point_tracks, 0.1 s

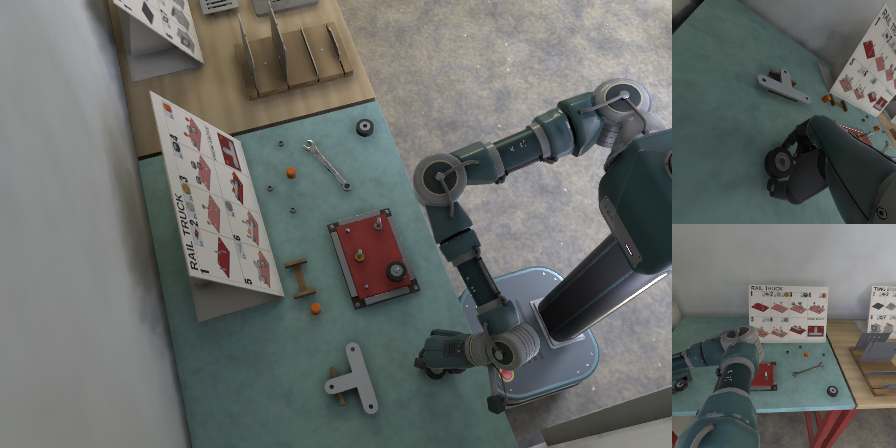R 206 296 1219, 0 42 91, -99 -14 6, 30, tips 15 15 124, 15 76 125, 6 44 74, -10 40 66, -21 39 60. Base. Camera 1245, 0 -42 -91
0: (445.0, 353.4, 1.110)
1: (447.1, 368.2, 1.217)
2: (422.9, 364.4, 1.220)
3: (0.015, 0.015, 0.124)
4: (0.015, 0.076, 0.125)
5: (0.006, 0.044, 0.074)
6: (-0.010, 0.040, 0.066)
7: (-0.021, 0.039, 0.060)
base: (0.000, 0.000, 0.000)

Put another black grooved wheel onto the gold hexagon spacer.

0: (444.9, 353.4, 1.111)
1: (445.3, 367.9, 1.218)
2: (424.7, 364.7, 1.221)
3: (0.015, 0.020, 0.124)
4: (0.015, 0.070, 0.126)
5: (0.006, 0.044, 0.075)
